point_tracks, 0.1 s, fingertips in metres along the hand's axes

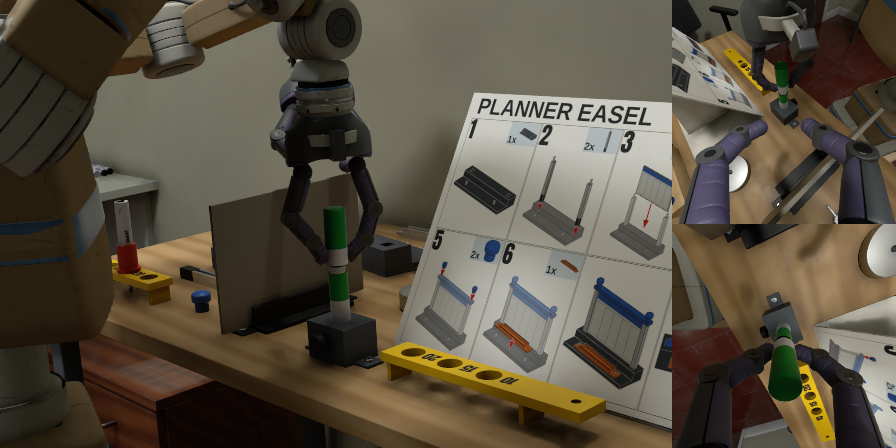R 0 28 1173, 7 97 23, 95 -14 27, 15, tips 0 -16 145, 0 16 146. L -14 -72 1282, 9 76 -64, -100 8 -4, 34, tips 0 26 146, 0 -25 147. Base. Camera 416, -7 -97 -23
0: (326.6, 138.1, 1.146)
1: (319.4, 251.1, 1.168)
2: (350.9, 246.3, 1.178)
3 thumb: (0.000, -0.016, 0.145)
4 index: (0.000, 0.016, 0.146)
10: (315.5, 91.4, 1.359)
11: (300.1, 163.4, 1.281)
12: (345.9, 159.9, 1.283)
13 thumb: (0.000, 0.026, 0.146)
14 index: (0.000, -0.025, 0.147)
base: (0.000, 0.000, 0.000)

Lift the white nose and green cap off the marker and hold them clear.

0: (326.1, 129.7, 1.144)
1: (325.4, 242.1, 1.168)
2: (343.8, 239.3, 1.174)
3 thumb: (0.000, 0.018, 0.123)
4 index: (0.000, -0.032, 0.110)
10: (315.3, 91.3, 1.359)
11: (299.9, 163.3, 1.281)
12: (345.8, 159.7, 1.283)
